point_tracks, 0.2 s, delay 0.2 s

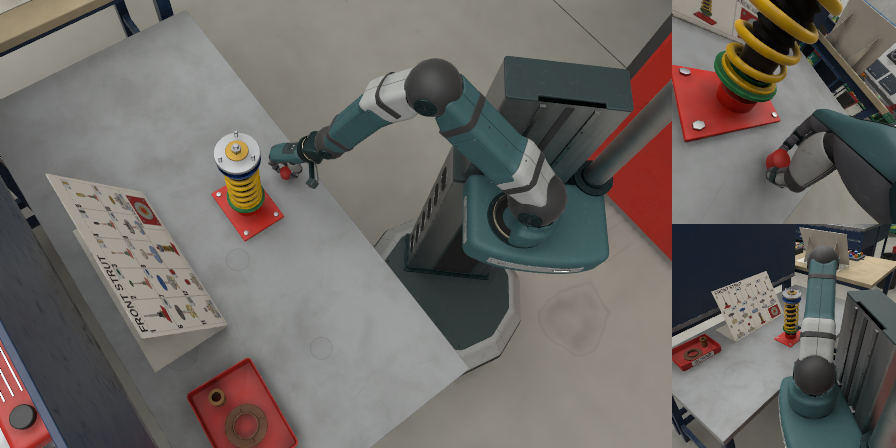R -132 -135 1505, -6 39 92, -92 -38 11, 13, tips 15 26 124, 15 65 125, 6 43 66. Base. Camera 1372, 6 -39 -92
0: (282.8, 147.7, 1.395)
1: (289.9, 173.5, 1.503)
2: (278.4, 168.8, 1.507)
3: (0.015, 0.026, 0.124)
4: (0.015, 0.065, 0.125)
5: (0.006, 0.043, 0.066)
base: (0.000, 0.000, 0.000)

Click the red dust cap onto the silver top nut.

0: (281.1, 126.7, 1.305)
1: (286.2, 154.7, 1.414)
2: (278.7, 151.8, 1.416)
3: (0.017, 0.047, 0.117)
4: (0.018, 0.045, 0.118)
5: (0.006, 0.044, 0.063)
